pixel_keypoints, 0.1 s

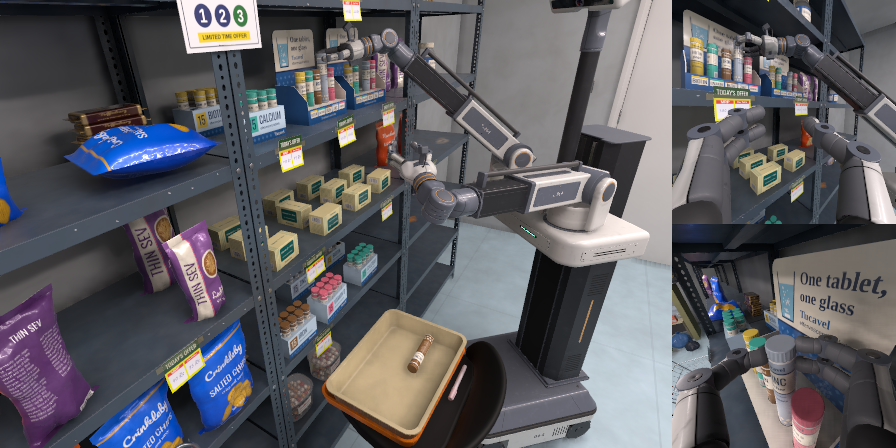R -52 -516 1195, -89 36 -29, -42 -37 83, 23, tips 0 -22 130, 12 18 130, -12 17 130. L 190 -214 1062, -21 -71 68, 98 -13 17, 41, tips 0 30 145, 12 -29 146, -12 -29 147. Camera 1657, -4 -89 -45

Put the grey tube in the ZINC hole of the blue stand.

R516242502484256507481255497t500511495i500490495m500491495 L582424500578383501555386499t500501500i500500500m500500500
